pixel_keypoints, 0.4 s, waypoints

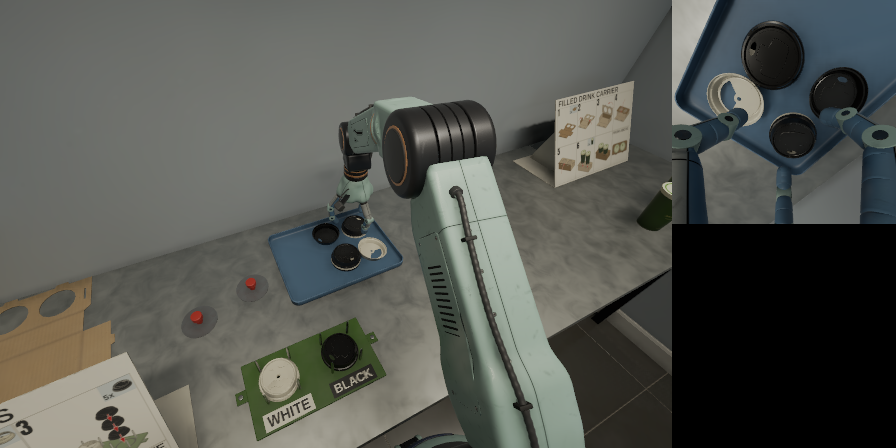R 50 -14 849, 1 72 70, -54 -58 61, 83, tips 0 -50 147, 43 25 147, -43 25 147. Base. Camera 685, 0 -70 -71

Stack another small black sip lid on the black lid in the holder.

R519434564526500556510466562t500501500i500500500m500500500 B500500500
